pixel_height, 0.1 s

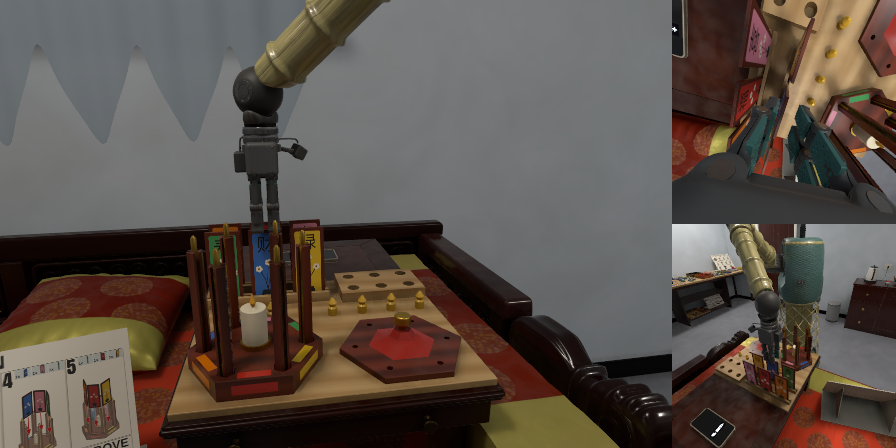R -135 194 776, 0 100 0, 16 0 -99, 24. Base. Camera 599, 0 25 97, 100 1 0

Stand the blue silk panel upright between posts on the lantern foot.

R264230385500500500500 B500500500
